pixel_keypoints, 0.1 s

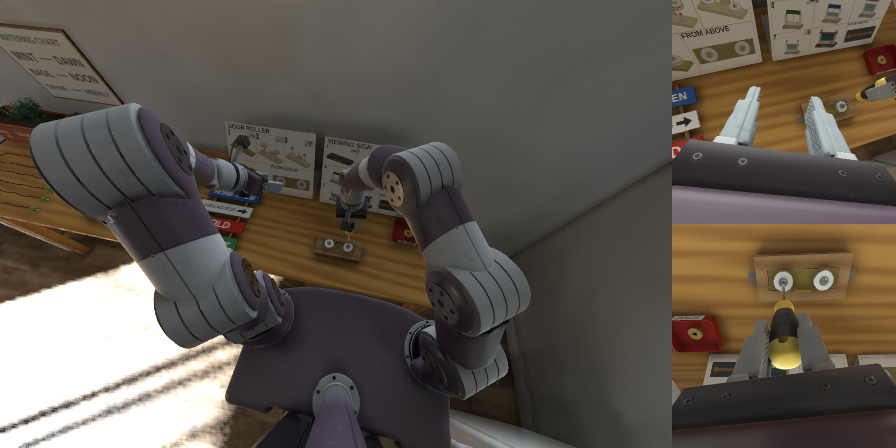R 49 -1 774, 1 50 86, -100 -5 4, 31. L -195 -124 669, 39 -8 92, 81 51 -30, 50. Base. Camera 884, 0 -52 -86

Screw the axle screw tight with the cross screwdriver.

R515469504518503497509496508 L403430501 B500500500
